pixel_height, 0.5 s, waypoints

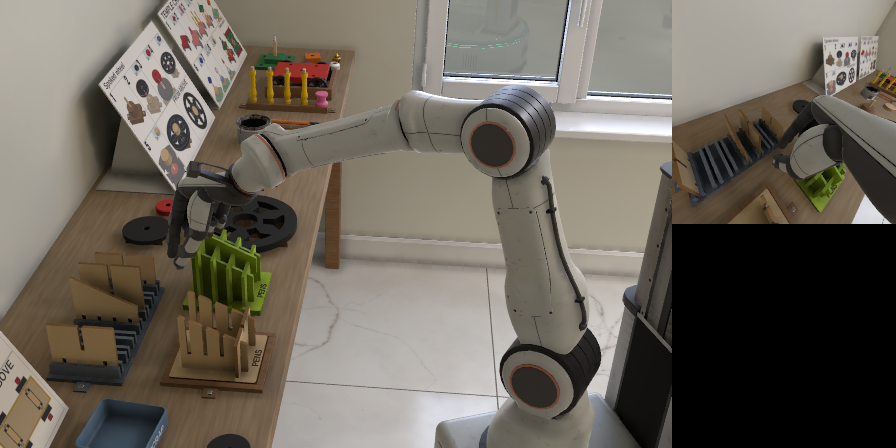R -268 873 1340, -38 91 -19, -46 0 89, 2, tips 21 49 176, 23 83 178, 9 62 105, -14 58 94, -30 56 84. Base. Camera 1023, 1 52 86, 100 -1 0

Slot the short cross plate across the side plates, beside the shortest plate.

R133240131502561508499t500500500i500500500m500500500r500500500l500500500 B500500500
